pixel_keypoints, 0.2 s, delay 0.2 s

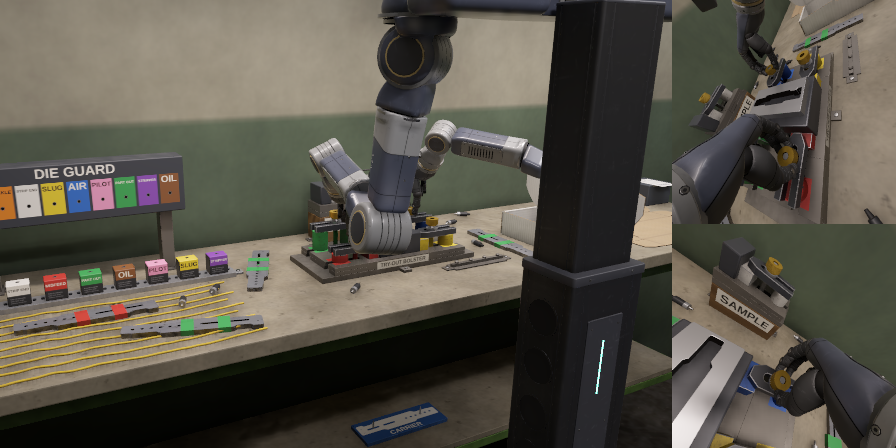R 200 -41 1662, -1 96 27, -37 -25 89, 22, tips 11 29 124, 25 65 125, 6 66 125, -10 40 61, -21 40 55. L 46 30 1479, -1 96 27, -44 24 -86, 22, tips 18 -29 124, 25 -66 126, 5 -65 124, -9 -40 61, -21 -40 55. Base. Camera 518, 1 -96 -27

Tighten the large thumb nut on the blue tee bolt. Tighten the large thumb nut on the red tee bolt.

R574411500573477503572474496t510533486i497481493m499482492r500500497l500500498 L519444500514518506521516493t499466485i496521492m500515494r499500497l500500497 B500500500
